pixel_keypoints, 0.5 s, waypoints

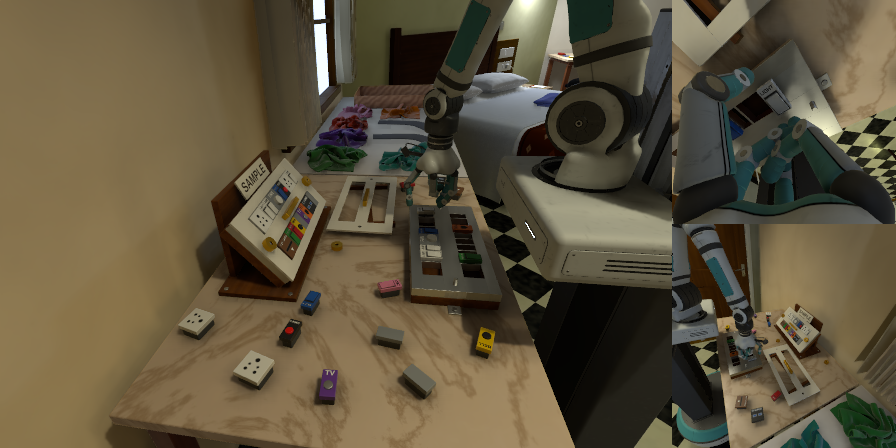R 264 -61 926, 7 86 50, 99 1 -16, 46, tips 0 -65 148, -20 7 91, 8 11 147, -8 11 147, 14 4 117. Base. Camera 1294, -5 -86 -51

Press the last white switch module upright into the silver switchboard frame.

R602397498589465481605458515t500505499i500499502m500501500r501500500l503501496 B500500500
